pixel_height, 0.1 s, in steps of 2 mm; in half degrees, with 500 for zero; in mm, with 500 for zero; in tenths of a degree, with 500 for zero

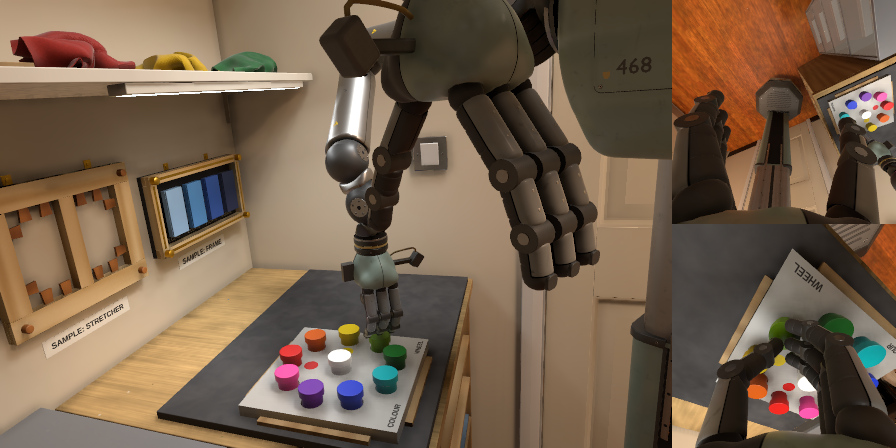R 37 414 776, 0 100 0, 32 1 -95, 0, tips 0 -10 145, 23 10 147, 0 8 146, -23 7 147. L 72 93 301, 0 100 0, -60 0 80, 126, tips 0 76 145, 23 -74 147, 0 -74 147, -23 -74 147. Base. Camera 1357, -3 27 96, 100 9 0

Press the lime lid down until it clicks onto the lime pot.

R375317478499500500501t500500500i500499501m500500500r500500500 L452227632
